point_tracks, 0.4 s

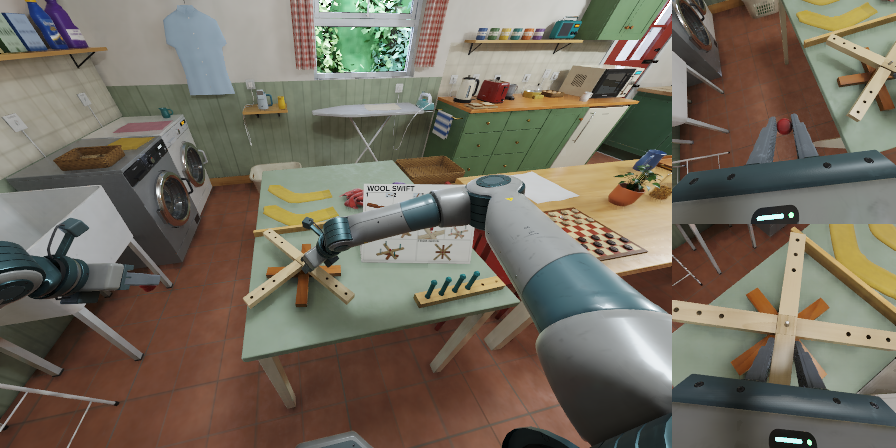R -85 141 759, -36 45 82, 68 -47 56, 36. L -465 138 549, -2 27 96, 100 -2 3, 27. Base. Head -10 40. Camera 682, 0 -76 -65
0: (320.8, 252.5, 0.661)
1: (303.6, 269.4, 0.744)
2: (315.8, 260.0, 0.775)
10: (96.0, 277.3, 0.434)
11: (155.0, 279.0, 0.550)
12: (135.3, 279.6, 0.549)
base: (0.000, 0.000, 0.000)
head: (-0.174, 0.699)

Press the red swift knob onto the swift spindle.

0: (320.9, 253.4, 0.663)
1: (307.7, 266.9, 0.755)
2: (312.1, 263.5, 0.767)
10: (95.9, 277.4, 0.433)
11: (152.8, 279.1, 0.549)
12: (137.3, 279.5, 0.548)
head: (-0.175, 0.698)
